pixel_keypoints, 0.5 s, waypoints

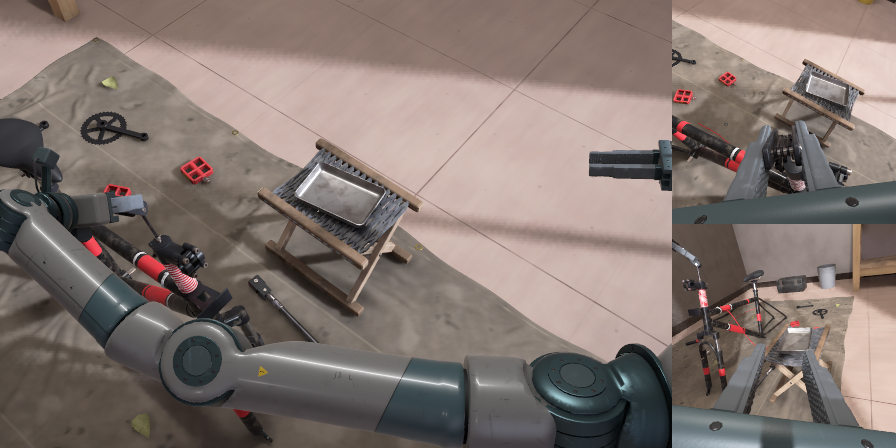R 526 -122 1335, -94 -4 34, 31 -53 79, 45. L -361 -36 1133, 28 -12 95, 95 -8 -30, 28. Camera 1596, 1 -58 -81

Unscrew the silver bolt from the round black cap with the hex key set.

R821410500 L263473493297465504287470493
